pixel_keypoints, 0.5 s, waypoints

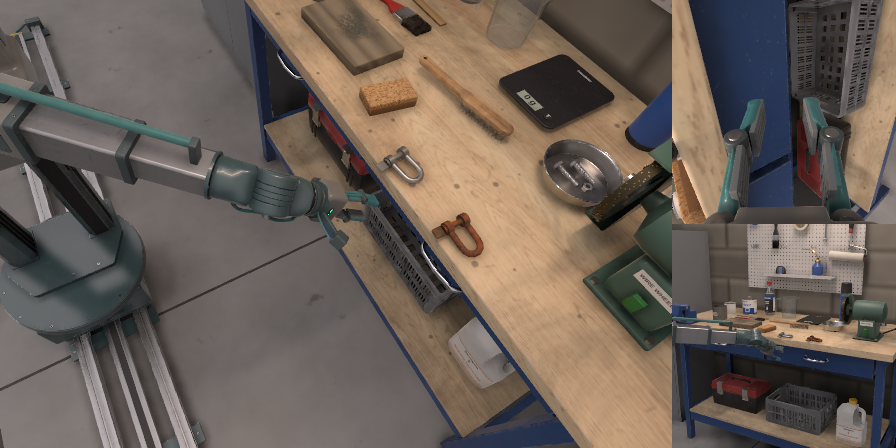R 58 -33 869, 72 9 69, -57 64 52, 34. Base. Camera 802, 7 -50 -86

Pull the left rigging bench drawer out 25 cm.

R471417540518410546503437545 B500500500
